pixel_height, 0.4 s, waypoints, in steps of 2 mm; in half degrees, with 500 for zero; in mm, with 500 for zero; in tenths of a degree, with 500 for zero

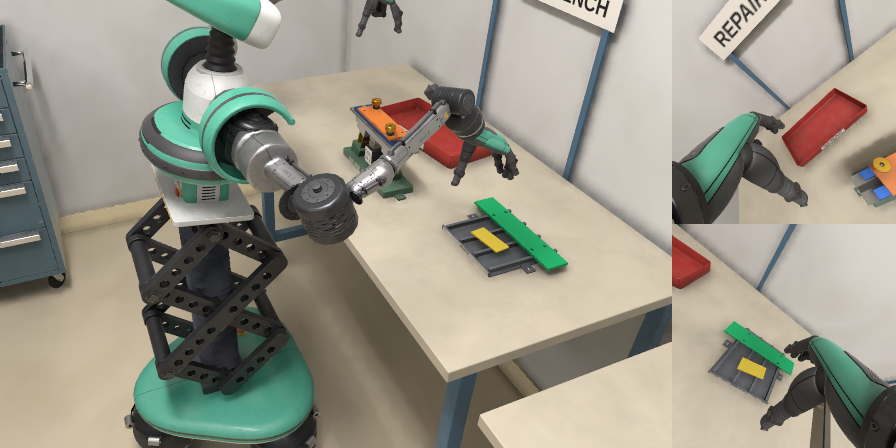R 322 681 1137, 1 100 0, 92 -1 40, 96, tips 15 -12 123, 21 106 124, 4 106 125, -13 107 122, -28 104 102. L 131 562 1697, 0 100 0, -92 0 -39, 96, tips 15 12 123, 23 -105 124, 6 -106 125, -10 -40 66, -22 -39 60. Base. Camera 1750, 1 58 81, 100 -2 0

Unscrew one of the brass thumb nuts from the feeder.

R479174535 L378033591500530500472t500482501i500521501m500519500r500499500l501501501 B500500500
